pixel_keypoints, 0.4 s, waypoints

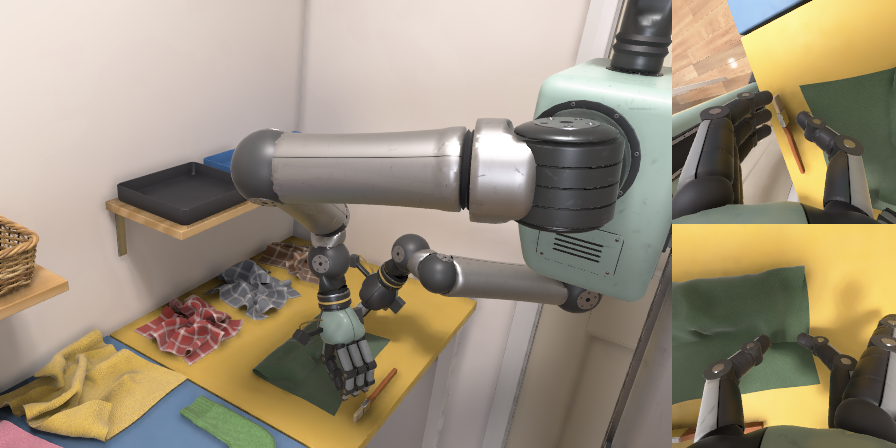R 41 214 1257, -46 67 58, 55 -31 78, 30, tips 0 -25 145, 23 101 130, 0 23 147, -23 100 131. L 20 293 1039, 14 98 11, -58 -1 82, 28, tips 0 23 145, 23 -21 146, 0 -22 147, -23 -22 147. Base. Camera 1549, 8 -91 -41

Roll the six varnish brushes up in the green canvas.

R545594500512649502522636498t500500500i500501499m500500500r500503497 L501631502490713515495729514t500501500i500500500m500500500 B500500500
